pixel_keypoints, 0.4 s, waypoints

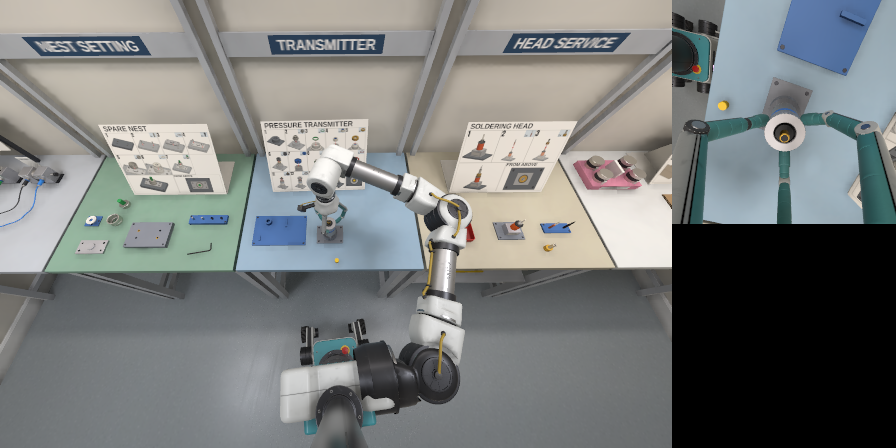R -27 0 908, 2 43 90, 19 -89 41, 46, tips 0 -28 199, 26 16 199, -26 16 199. Base. Camera 1778, 0 -45 -90

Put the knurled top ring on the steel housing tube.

R489475505485501515498496491t500510498i481491495m519490494 B500500500
